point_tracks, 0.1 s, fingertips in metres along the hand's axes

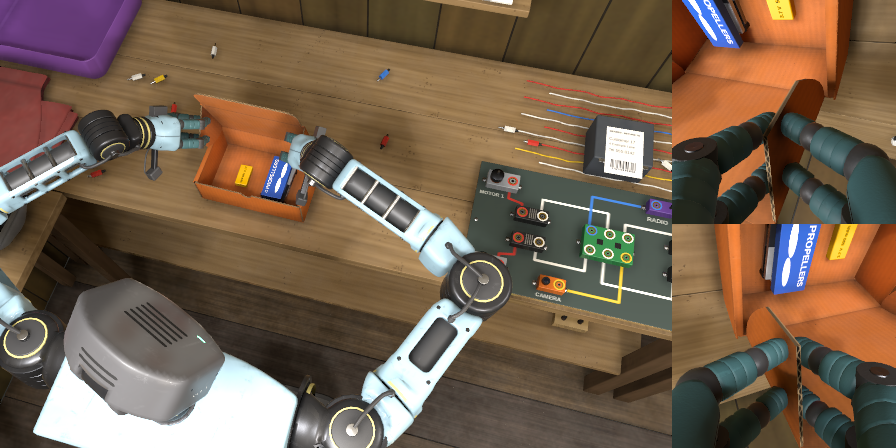R -65 -144 1170, -22 -20 95, -94 -23 -27, 0, tips 18 -4 130, 19 10 131, -19 10 131, -19 -5 130. L -273 -191 1203, 57 -18 80, -81 -28 52, 0, tips 19 5 131, 19 -9 132, -19 -8 132, -19 6 130. Base. Camera 1181, -4 -40 -91
0: (313.6, 155.5, 1.055)
1: (306.9, 151.1, 1.172)
2: (297.2, 148.4, 1.167)
3 thumb: (0.018, -0.004, 0.130)
4 index: (0.019, 0.010, 0.131)
5 middle: (-0.019, 0.010, 0.131)
6 ring: (-0.019, -0.005, 0.130)
10: (150.9, 131.5, 1.107)
11: (196.2, 127.3, 1.208)
12: (203.0, 129.3, 1.198)
13 thumb: (0.019, 0.005, 0.131)
14 index: (0.019, -0.009, 0.132)
15 middle: (-0.019, -0.008, 0.132)
16 ring: (-0.019, 0.006, 0.130)
base: (0.000, 0.000, 0.000)

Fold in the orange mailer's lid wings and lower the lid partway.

0: (314.8, 182.5, 1.072)
1: (305.8, 163.8, 1.182)
2: (296.1, 162.8, 1.176)
3 thumb: (0.018, 0.003, 0.127)
4 index: (0.019, -0.005, 0.123)
5 middle: (-0.019, -0.005, 0.123)
6 ring: (-0.019, 0.004, 0.126)
10: (146.2, 154.2, 1.132)
11: (194.9, 138.9, 1.220)
12: (200.9, 142.3, 1.209)
13 thumb: (0.019, -0.004, 0.127)
14 index: (0.019, 0.009, 0.122)
15 middle: (-0.019, 0.009, 0.123)
16 ring: (-0.019, -0.005, 0.125)
